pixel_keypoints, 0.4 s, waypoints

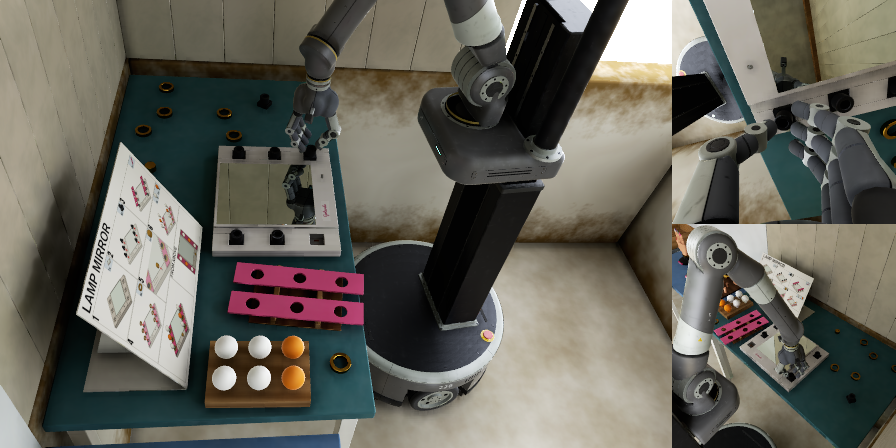R -64 -223 1562, -11 67 73, -97 -25 8, 17, tips 0 -22 176, 30 18 178, 0 19 178, -30 19 178. Base. Camera 1923, 11 -67 -73

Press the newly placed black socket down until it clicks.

R479318500480375500471372500t500506500i500494500m500493500r500494500 B500500500
